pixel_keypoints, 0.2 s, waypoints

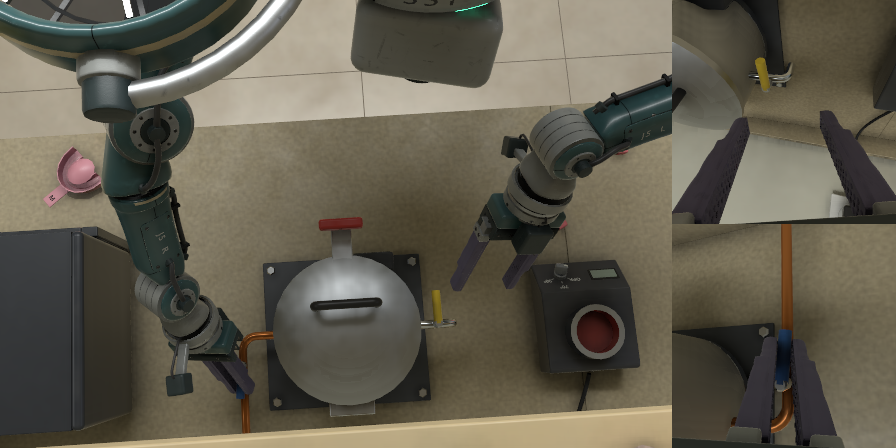R -134 224 986, 27 64 72, -94 3 33, 12. L 187 69 887, -21 66 72, 96 -1 29, 62. Camera 1083, 0 -17 -99

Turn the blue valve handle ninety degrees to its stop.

R372671501416737502398740498 L685486499676579500617584499
